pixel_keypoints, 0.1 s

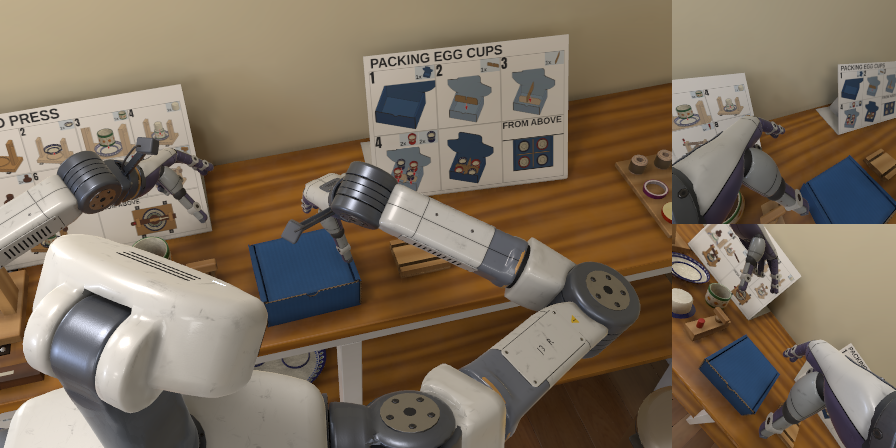R -12 9 1111, 8 57 82, -50 -69 53, 96, tips 15 -12 123, 24 106 124, 6 106 125, -10 40 66, -21 39 60. L -230 -57 1193, 67 45 59, 9 74 -67, 96, tips 15 13 123, 23 -104 125, 6 -106 126, -10 -40 66, -21 -39 59. Base. Camera 1065, -3 -67 -74

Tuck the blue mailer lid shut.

done
